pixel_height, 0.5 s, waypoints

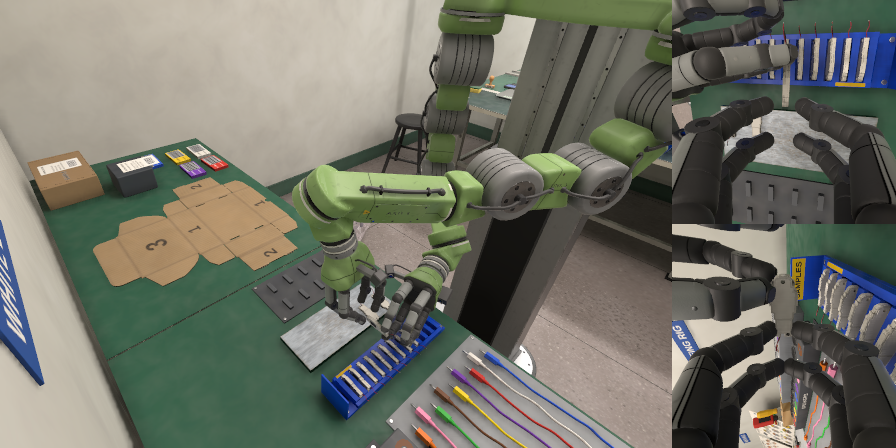R 122 540 410, -55 20 -81, 15 98 14, 10, tips 19 -12 146, 18 14 146, -18 6 143, -18 -6 143. L 60 527 460, 28 96 -1, -73 21 -65, 18, tips 18 17 147, 18 -17 147, -18 -17 146, -18 17 146. Base. Camera 636, 1 59 81, 100 -2 0

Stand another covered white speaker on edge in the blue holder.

R395333096500500500490t500511495i500484493m500493497r500507497 L361311098500501500490t500495500i500505500m500504500r500496500 B500500500
